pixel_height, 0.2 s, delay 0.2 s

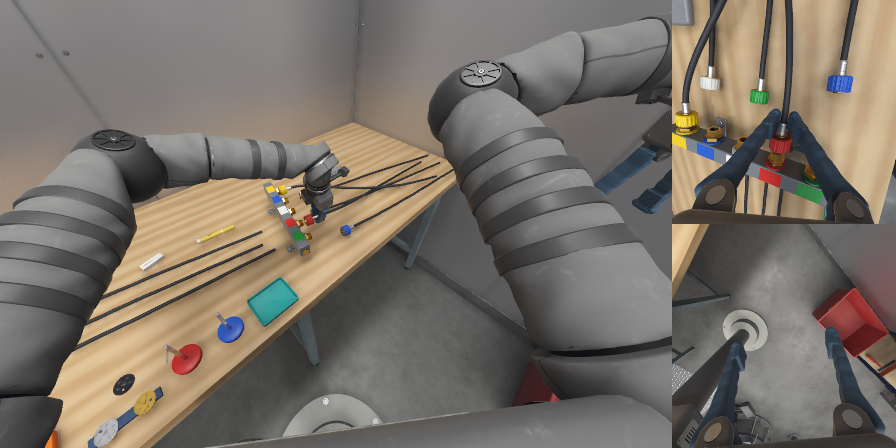R 495 268 302, 0 100 0, 99 0 10, 124. L -59 512 535, -6 96 29, 49 28 -82, 11. Camera 578, 0 72 70, 100 0 0

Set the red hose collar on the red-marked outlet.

R610206310 L314216066500503498489
